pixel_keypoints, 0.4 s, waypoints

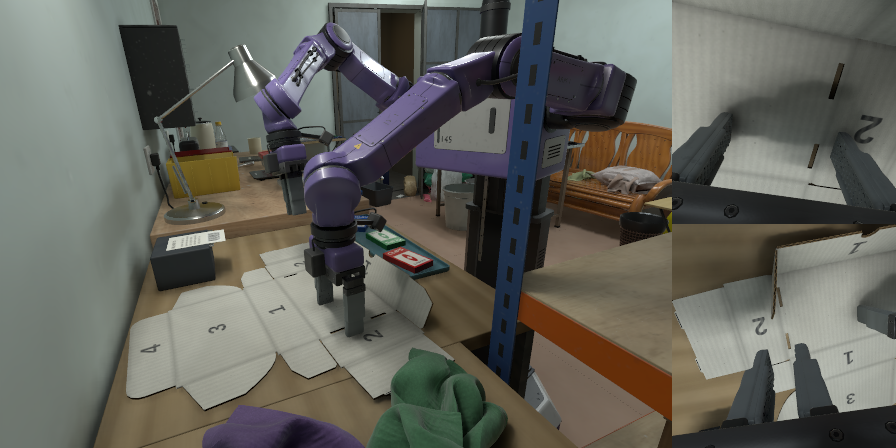R -82 -32 725, 15 98 14, 43 6 -90, 22. L 4 141 577, 5 94 33, 45 27 -85, 92. Base. Camera 340, -6 -94 -33

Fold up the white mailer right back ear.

R413388459416475489421483491 L498537509520665506487613512 B500500500
